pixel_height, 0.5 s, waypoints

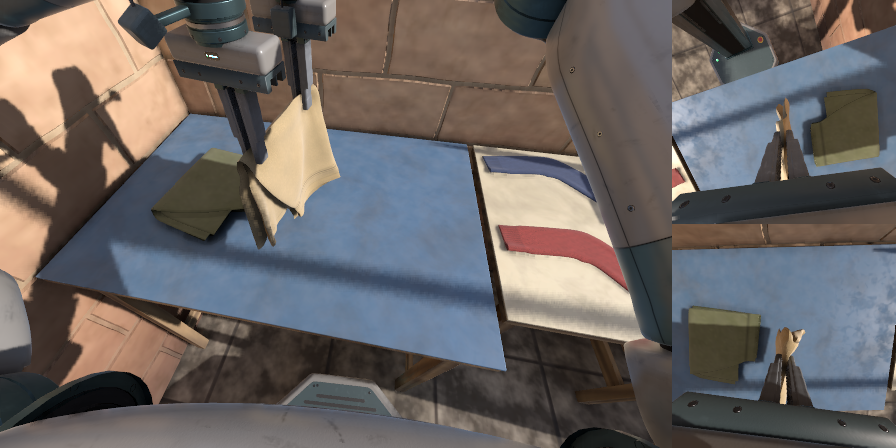R -68 278 522, 0 100 0, 94 0 -35, 9. L -132 277 355, 0 100 0, -94 0 35, 9. Base. Head 6 53. Camera 562, 0 80 60, 100 0 0

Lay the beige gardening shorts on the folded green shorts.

R288091288501503500496 L237139289500503501496 B500500500
